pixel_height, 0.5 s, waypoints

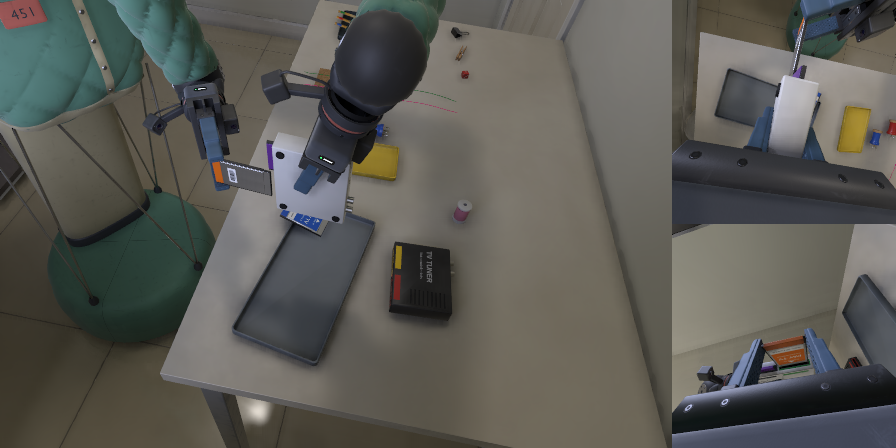R -130 481 473, 31 7 -95, 2 100 8, 53. L -2 440 432, -31 94 16, 24 -8 97, 28. Camera 686, 6 78 62, 100 -8 0

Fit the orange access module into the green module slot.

R222170204501499499487 L307172247500500500486
